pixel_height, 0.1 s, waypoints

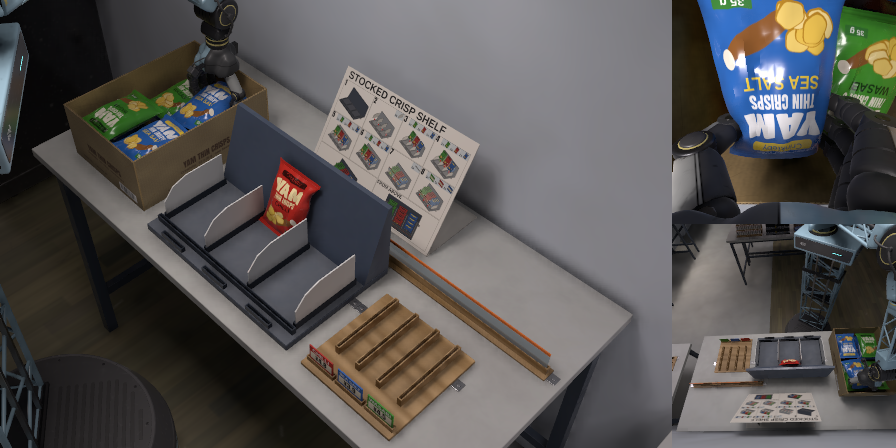R -308 1398 1822, -6 100 1, -74 -5 67, 90, tips 0 -58 176, 30 54 178, 0 55 178, -30 54 178. Base. Camera 1472, 0 72 70, 100 0 0

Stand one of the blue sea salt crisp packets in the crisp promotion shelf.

R219098074500500500493t500505500i500496500m500497500r500496500 B499500500
